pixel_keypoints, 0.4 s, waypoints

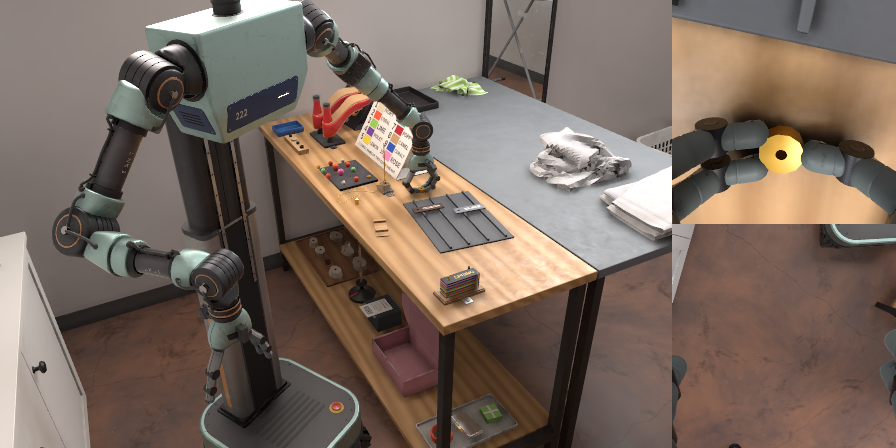R -190 288 1160, 7 85 52, 60 -45 66, 126, tips 0 -75 146, 12 74 147, -12 74 147. L 290 -110 2038, 7 86 51, -92 26 -30, 18, tips 0 18 128, 12 -17 130, -12 -17 130. Base. Camera 976, -7 -85 -51

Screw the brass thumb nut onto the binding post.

R392648500374754500428686500t500500500i500500500m500500500 L584389485581439486587437484t500493498i500507497m500506498 B500500500
